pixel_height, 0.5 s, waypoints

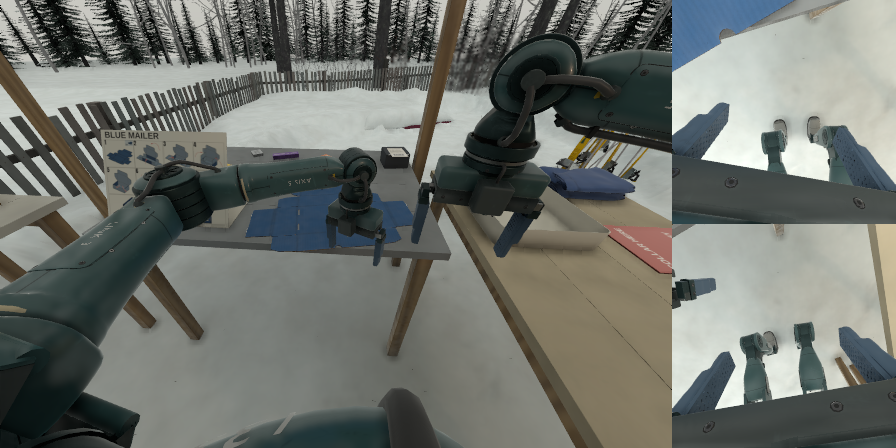R 184 227 255, 0 100 0, 97 0 -25, 110. L 42 379 390, 2 100 -3, 84 -3 -54, 110. Base. Head 14 37. Camera 463, 0 61 79, 100 0 0

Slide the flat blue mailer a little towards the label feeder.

R456240236 L354249084504508502500
